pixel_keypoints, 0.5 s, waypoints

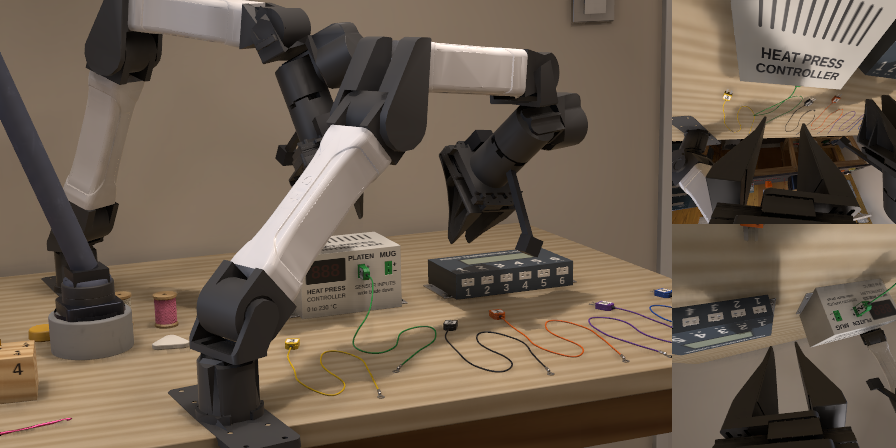R 170 16 1498, -47 54 70, -82 3 -57, 28. L 7 -11 1433, 34 93 -13, 92 -30 27, 45. Camera 413, -4 -98 -20

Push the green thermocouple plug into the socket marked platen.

R677440500 L454355503515465500470492500
